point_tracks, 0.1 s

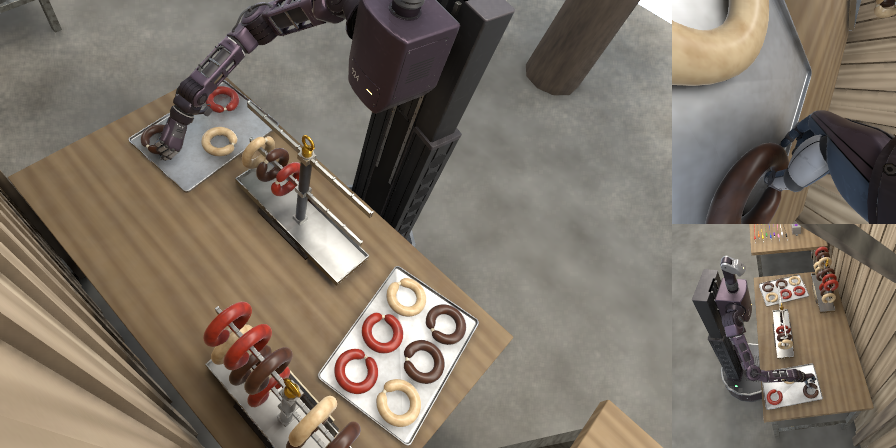R -501 -216 1378, -76 26 60, 10 95 -28, 24, tips 13 14 105, 13 65 105, 5 37 62, -9 34 55, -18 32 50. Base. Camera 1158, 12 -50 -86
0: (185.4, 132.7, 1.306)
1: (161.6, 141.2, 1.384)
2: (161.6, 155.0, 1.371)
3: (0.013, 0.014, 0.105)
4: (0.013, 0.065, 0.105)
5: (0.005, 0.037, 0.062)
6: (-0.009, 0.034, 0.055)
7: (-0.018, 0.032, 0.050)
base: (0.000, 0.000, 0.000)

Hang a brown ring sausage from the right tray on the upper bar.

0: (185.7, 133.6, 1.309)
1: (161.9, 142.1, 1.387)
2: (161.9, 155.8, 1.374)
3: (0.013, 0.015, 0.104)
4: (0.013, 0.064, 0.106)
7: (-0.018, 0.033, 0.049)
